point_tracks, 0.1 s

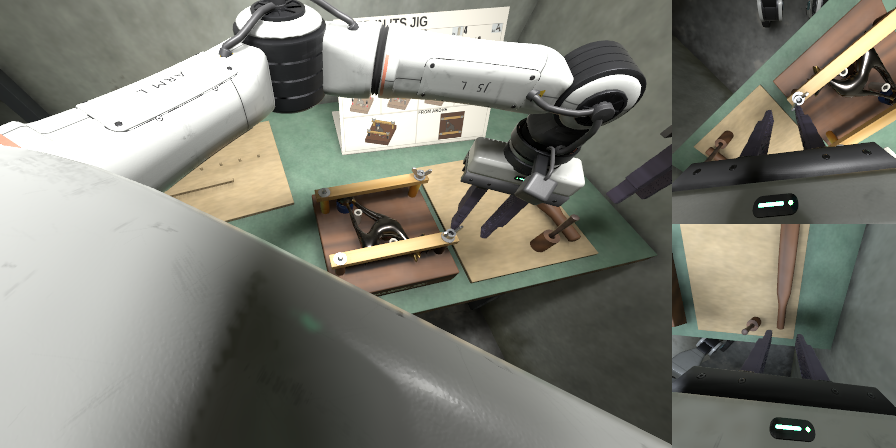R 524 -56 469, 0 52 86, 98 -15 9, 44. L 243 2 477, -1 52 85, -94 -29 17, 41. Base. Head 28 59. Camera 536, 0 -51 -86
0: (713.6, 137.3, 0.366)
1: (614.8, 193.8, 0.466)
2: (646.9, 188.7, 0.472)
10: (507.9, 180.6, 0.374)
11: (453.1, 219.5, 0.482)
12: (488.0, 229.4, 0.471)
base: (0.000, 0.000, 0.000)
head: (0.483, 1.030)

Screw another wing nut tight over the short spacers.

0: (713.8, 137.7, 0.366)
1: (615.0, 194.0, 0.466)
2: (647.0, 188.9, 0.472)
10: (516.1, 191.4, 0.364)
11: (458.8, 230.6, 0.470)
12: (494.2, 235.8, 0.465)
